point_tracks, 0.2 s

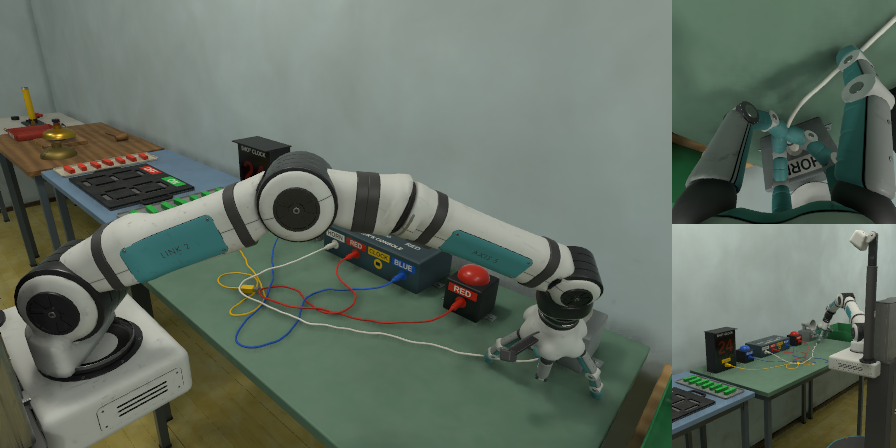R 380 250 814, 17 70 70, 44 -69 58, 0, tips 0 -5 130, 89 -29 145, 6 3 130, -7 1 131, -89 -29 145. Base. Camera 582, 2 -91 -41
0: (553.8, 324.3, 0.730)
1: (541.3, 364.2, 0.808)
2: (543.1, 354.8, 0.820)
3: (0.000, -0.005, 0.130)
4: (0.089, -0.029, 0.145)
5: (0.006, 0.003, 0.130)
6: (-0.007, 0.001, 0.131)
7: (-0.089, -0.029, 0.145)
base: (0.000, 0.000, 0.000)

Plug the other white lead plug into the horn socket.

0: (553.8, 324.5, 0.730)
1: (540.6, 367.7, 0.804)
2: (543.7, 351.7, 0.824)
3: (0.000, 0.014, 0.110)
5: (-0.009, -0.012, 0.112)
6: (0.010, -0.013, 0.111)
7: (-0.090, -0.029, 0.145)
